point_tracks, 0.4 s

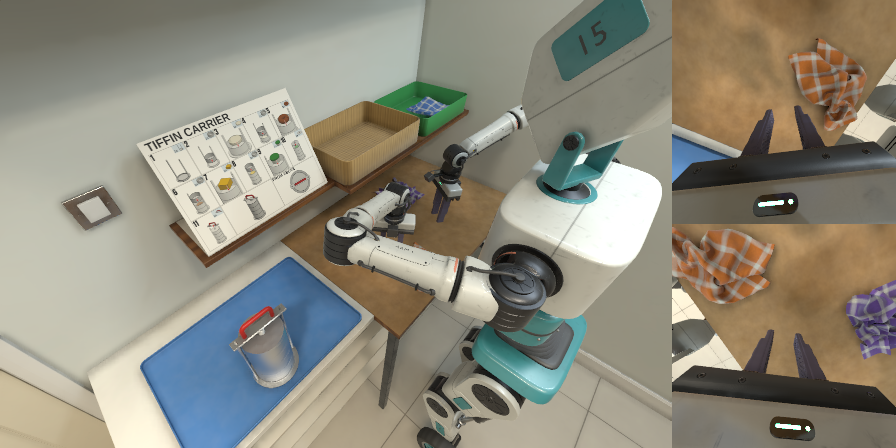R 390 -34 1180, 0 73 69, -18 -67 72, 38. L 188 91 1060, 7 67 73, 98 8 -17, 40. Base. Camera 900, -5 -73 -69
0: (444.1, 188.9, 1.098)
1: (439.7, 219.1, 1.160)
2: (433.5, 209.2, 1.201)
10: (391.8, 226.3, 0.972)
11: (398.3, 250.3, 1.055)
12: (380.8, 248.6, 1.065)
base: (0.000, 0.000, 0.000)

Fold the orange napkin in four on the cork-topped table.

0: (448.9, 185.5, 1.105)
1: (442.5, 215.6, 1.167)
2: (439.1, 205.7, 1.209)
10: (400.5, 221.0, 1.042)
11: (405.4, 243.8, 1.126)
12: (389.2, 244.7, 1.127)
